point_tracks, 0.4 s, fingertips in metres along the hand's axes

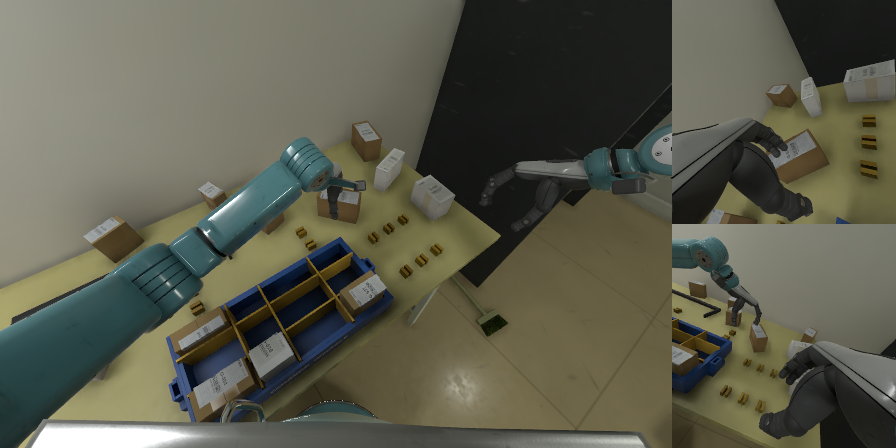R 318 -24 520, -33 72 62, -48 -69 54, 56, tips 15 12 124, 21 82 126, 4 82 125. L 0 -57 660, 13 62 77, -8 78 -62, 71, tips 15 -4 125, 21 -90 126, 4 -90 126. Base. Head 1 52. Camera 611, 0 -62 -79
0: (553.0, 156.1, 0.446)
1: (518.2, 224.3, 0.499)
2: (485.9, 198.0, 0.540)
3 thumb: (0.015, 0.012, 0.124)
4 index: (0.021, 0.082, 0.126)
5 middle: (0.004, 0.082, 0.125)
10: (327.6, 159.8, 0.567)
11: (333.6, 213.9, 0.631)
12: (336.5, 186.5, 0.688)
13 thumb: (0.015, -0.004, 0.125)
14 index: (0.021, -0.090, 0.126)
15 middle: (0.004, -0.090, 0.126)
base: (0.000, 0.000, 0.000)
head: (0.017, 0.906)

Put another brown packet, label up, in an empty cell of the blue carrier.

0: (553.2, 156.2, 0.446)
1: (518.4, 224.4, 0.499)
2: (485.9, 198.0, 0.540)
3 thumb: (0.016, 0.011, 0.125)
5 middle: (0.004, 0.083, 0.125)
10: (339.1, 145.3, 0.609)
11: (334.1, 196.9, 0.676)
12: (343.1, 173.0, 0.731)
head: (0.015, 0.907)
